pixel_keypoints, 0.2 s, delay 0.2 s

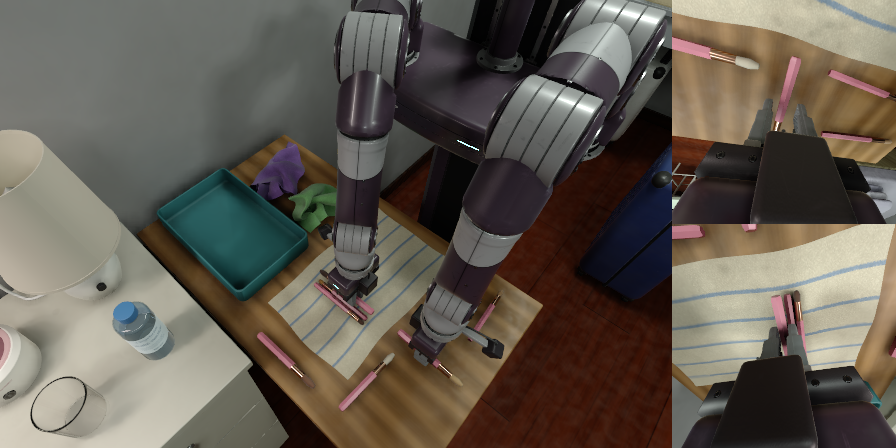R 35 147 835, 2 59 81, -68 60 -42, 13. L 174 237 763, 2 59 81, 66 -61 43, 32. Base. Camera 790, -2 -60 -80

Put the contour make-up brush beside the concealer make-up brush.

R517565510520601507512614510 L599653524595675521581705521 B500500500
